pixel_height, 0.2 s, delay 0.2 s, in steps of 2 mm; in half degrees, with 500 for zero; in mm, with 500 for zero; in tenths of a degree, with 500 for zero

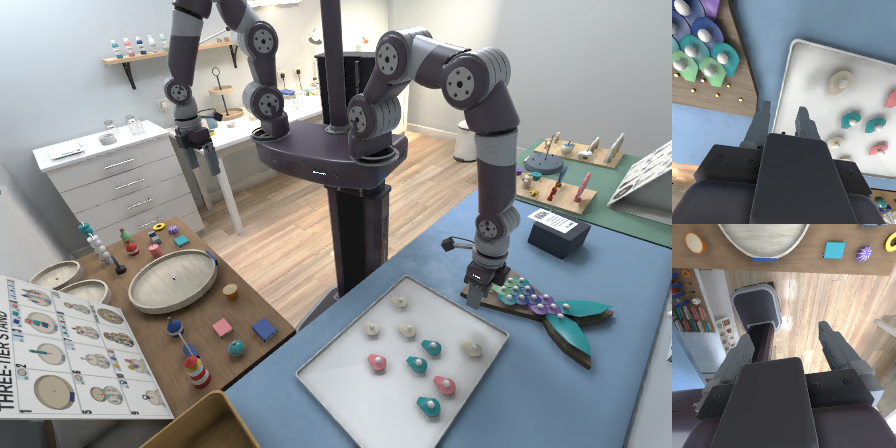R -434 389 884, 0 100 0, -83 0 56, 94. L 295 610 514, 1 100 0, -70 0 -71, 38. Base. Camera 1489, -4 58 81, 100 8 0

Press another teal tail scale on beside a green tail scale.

R203167550500500500500 L451316439500496501500 B500500500
